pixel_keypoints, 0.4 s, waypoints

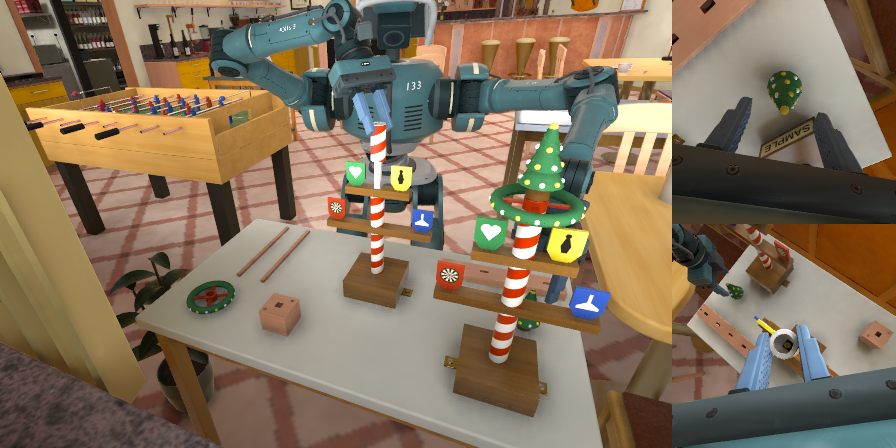R 77 -180 662, 31 95 -6, -89 27 -36, 27. L 364 109 665, 5 87 50, 34 45 -82, 65. Base. Camera 550, -5 -87 -49

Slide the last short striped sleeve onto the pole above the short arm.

R521305539550390537531396541 L712503500 B500500500
